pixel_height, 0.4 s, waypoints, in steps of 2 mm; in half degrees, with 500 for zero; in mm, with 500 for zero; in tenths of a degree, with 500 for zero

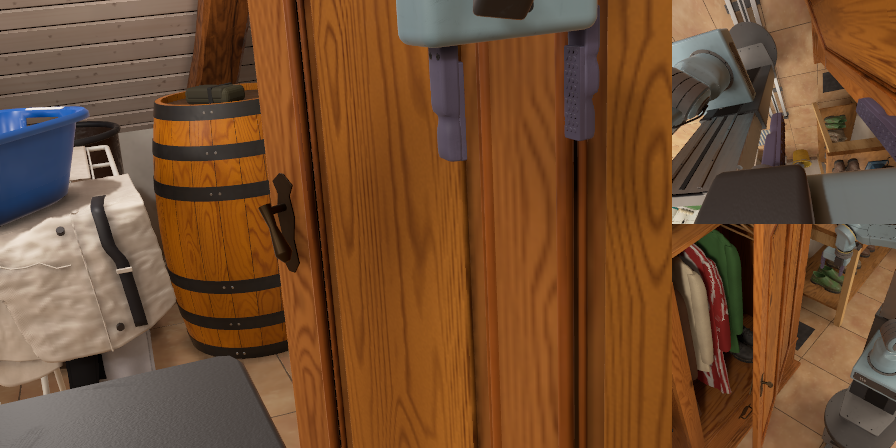R 63 93 452, 0 100 0, 95 0 31, 72. Base. Camera 1322, -3 29 96, 100 9 0

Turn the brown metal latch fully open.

R426132612506511489467 B500500500
